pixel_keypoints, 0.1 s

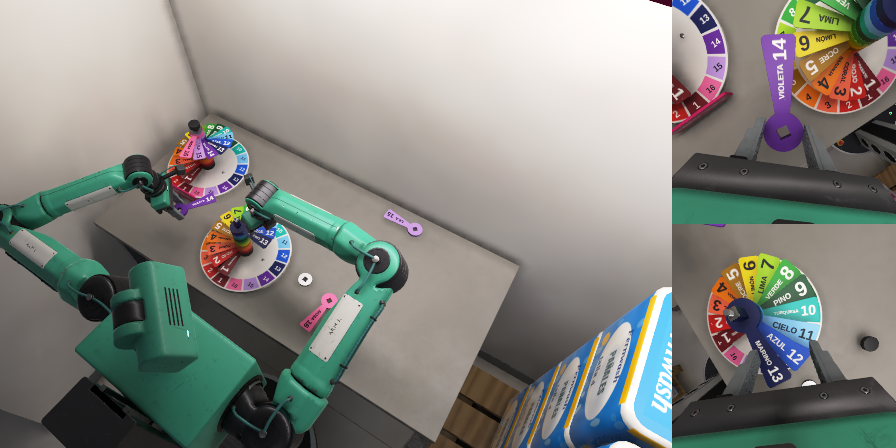R -218 2 1401, -17 33 93, 78 -54 33, 64. L -484 -47 1470, 25 46 85, 23 83 -51, 49. Base. Camera 1371, -1 -54 -84

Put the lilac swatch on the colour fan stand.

R445478499432505504457488499 L323434479343481479348457477 B500500500
